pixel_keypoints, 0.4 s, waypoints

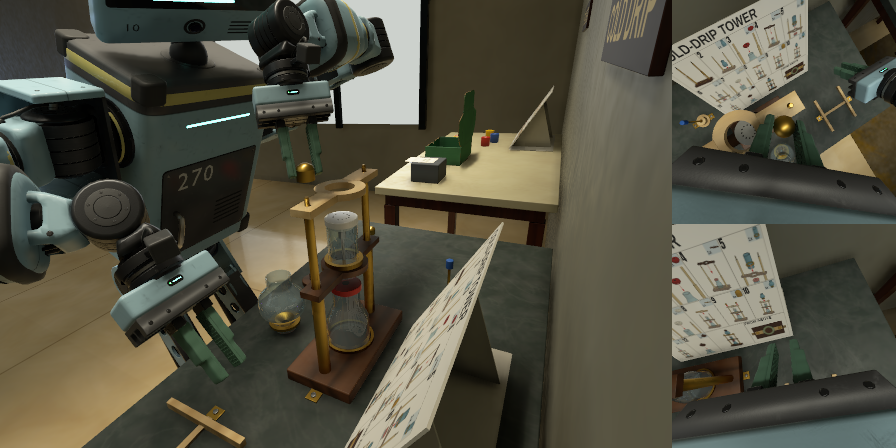R -125 157 416, 61 79 -1, -51 38 -77, 18. L -47 -83 551, 19 98 -2, -96 18 -23, 28. Base. Camera 519, -7 -92 -39

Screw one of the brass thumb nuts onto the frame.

R325579499401689500377722500 L448301497456419503469416491 B500500500
